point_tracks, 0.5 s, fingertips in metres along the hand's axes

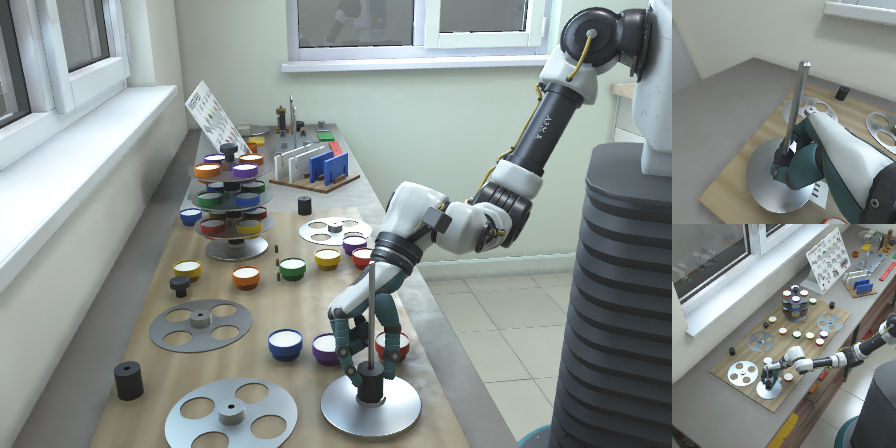R 43 184 731, 16 98 -14, -96 12 -27, 15, tips 15 25 125, 15 66 126, 6 45 64, -10 43 56, -22 42 51. Base. Camera 504, -1 -93 -36
0: (354.4, 275.6, 0.747)
1: (383.1, 368.3, 0.736)
2: (356.3, 373.5, 0.726)
3 thumb: (0.015, 0.025, 0.125)
4 index: (0.015, 0.066, 0.126)
5 middle: (0.006, 0.045, 0.064)
6 ring: (-0.010, 0.043, 0.056)
7 little: (-0.022, 0.042, 0.051)
base: (0.000, 0.000, 0.000)

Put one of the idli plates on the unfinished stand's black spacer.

0: (352.2, 265.6, 0.750)
1: (388.0, 356.4, 0.741)
2: (346.6, 364.3, 0.727)
3 thumb: (0.015, 0.012, 0.125)
4 index: (0.015, 0.080, 0.125)
5 middle: (0.006, 0.043, 0.072)
6 ring: (-0.010, 0.041, 0.062)
7 little: (-0.021, 0.040, 0.056)
